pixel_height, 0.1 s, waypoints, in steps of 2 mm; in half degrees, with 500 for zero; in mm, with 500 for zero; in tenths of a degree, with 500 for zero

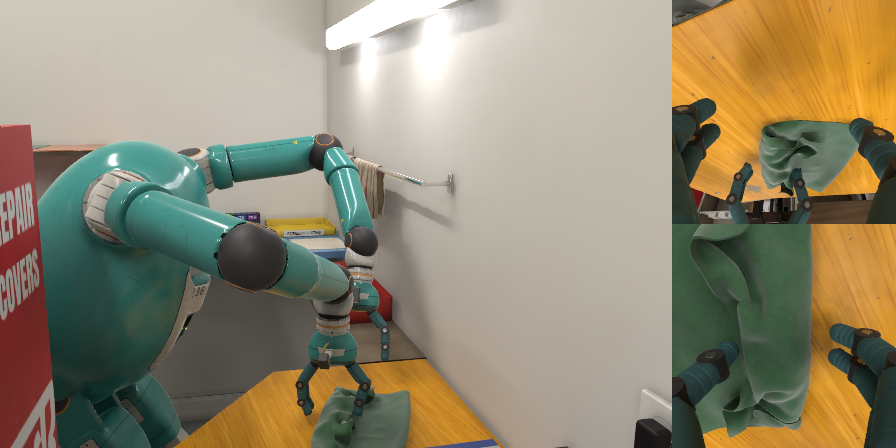R -7 546 1112, 0 100 0, -99 0 16, 75, tips 0 -46 145, 12 45 147, -12 45 147. L 38 512 1294, -7 93 -36, 99 1 -17, 110, tips 0 64 145, 12 -63 147, -12 -63 147. Base. Camera 1276, 0 18 98, 100 0 0

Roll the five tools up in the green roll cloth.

R336408362500500498501t500500500i500500500m500500500 L354351382500500500501t500500500i500500500m500500500 B500500500
